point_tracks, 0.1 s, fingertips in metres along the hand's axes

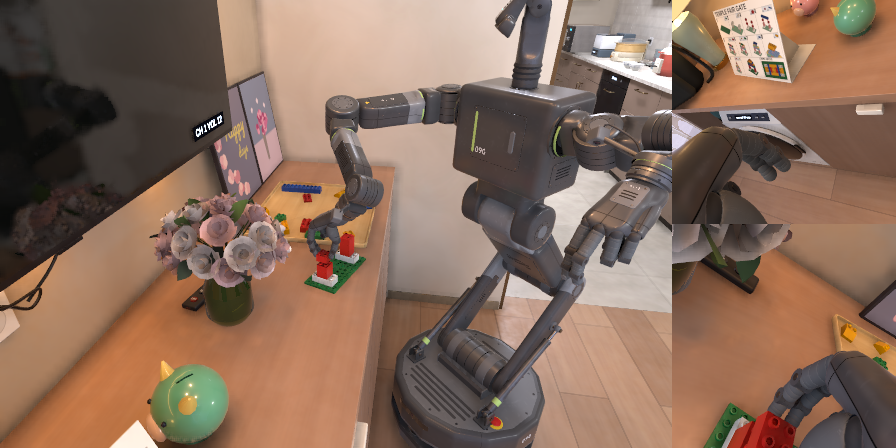R -32 75 1118, 0 88 47, -87 -23 43, 25, tips 15 26 124, 25 66 126, 6 67 125, -10 43 56, -22 42 51. L 394 63 652, 0 88 47, 84 -25 47, 77, tips 15 0 124, 24 -93 126, 6 -93 125, -10 -40 66, -21 -39 60. Base. Camera 692, 0 -88 -47
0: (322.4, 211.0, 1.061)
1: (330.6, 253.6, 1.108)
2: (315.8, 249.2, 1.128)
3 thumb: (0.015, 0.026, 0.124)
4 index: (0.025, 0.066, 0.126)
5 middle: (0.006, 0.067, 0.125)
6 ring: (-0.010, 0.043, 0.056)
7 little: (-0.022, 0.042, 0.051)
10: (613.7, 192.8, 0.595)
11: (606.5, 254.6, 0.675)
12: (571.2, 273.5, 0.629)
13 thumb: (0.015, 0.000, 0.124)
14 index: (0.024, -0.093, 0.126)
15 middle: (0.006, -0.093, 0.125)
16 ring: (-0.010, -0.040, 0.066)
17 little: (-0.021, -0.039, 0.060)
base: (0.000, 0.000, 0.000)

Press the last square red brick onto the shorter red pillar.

0: (323.4, 212.9, 1.064)
1: (328.4, 255.0, 1.113)
2: (318.9, 251.6, 1.128)
3 thumb: (0.019, 0.060, 0.110)
4 index: (0.022, 0.047, 0.119)
5 middle: (0.005, 0.051, 0.119)
7 little: (-0.021, 0.042, 0.051)
10: (613.6, 192.7, 0.595)
11: (606.3, 254.5, 0.675)
12: (571.1, 273.4, 0.629)
16 ring: (-0.010, -0.040, 0.065)
17 little: (-0.021, -0.040, 0.059)
